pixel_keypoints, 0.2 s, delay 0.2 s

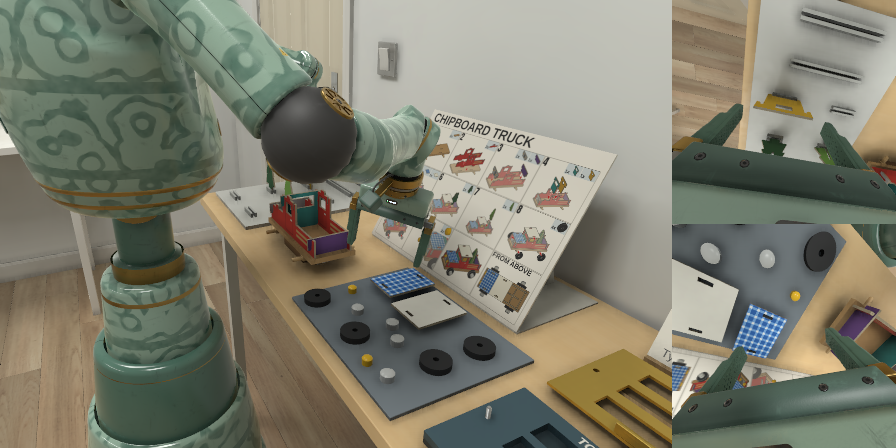R 84 40 848, -12 81 57, -92 -31 25, 110. L -82 -203 1339, -1 92 40, 45 36 -82, 109. Base. Camera 450, 0 -92 -39

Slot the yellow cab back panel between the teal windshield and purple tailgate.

R566437508595531524523537455 L468320500479396500460379500 B500500500
